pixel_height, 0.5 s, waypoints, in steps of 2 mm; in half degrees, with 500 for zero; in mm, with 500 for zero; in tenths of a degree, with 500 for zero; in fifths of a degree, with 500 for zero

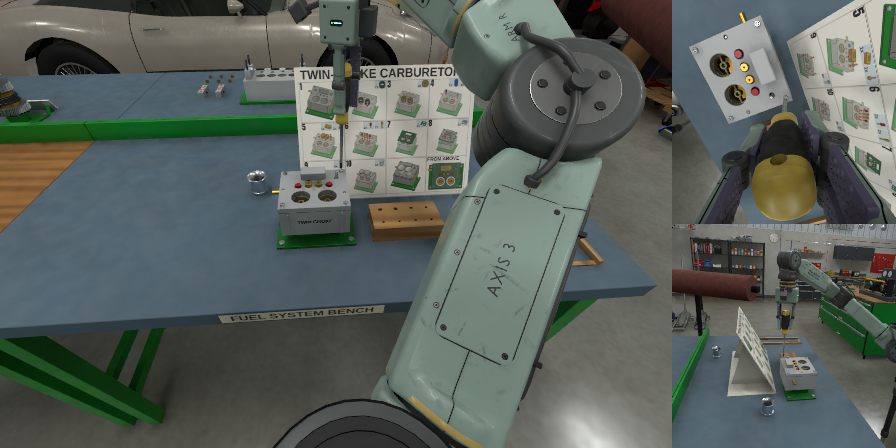R 13 206 522, 0 100 0, 29 0 96, 30. Base. Head 13 45. Camera 1333, 0 70 71, 100 0 0

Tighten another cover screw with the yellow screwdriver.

R343098563500369500492 B500500500
